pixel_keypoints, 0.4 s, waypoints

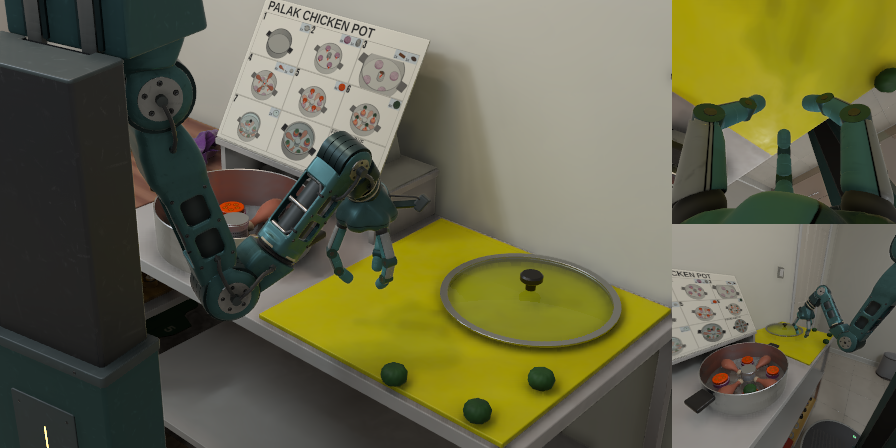R 54 81 1769, 4 90 42, -43 40 -81, 50, tips 0 -34 152, 29 17 152, -29 17 153. Base. Camera 978, 1 -89 -46

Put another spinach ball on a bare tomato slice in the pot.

R550552427570642425535669431t500500500i500500500m500500500 B500500500
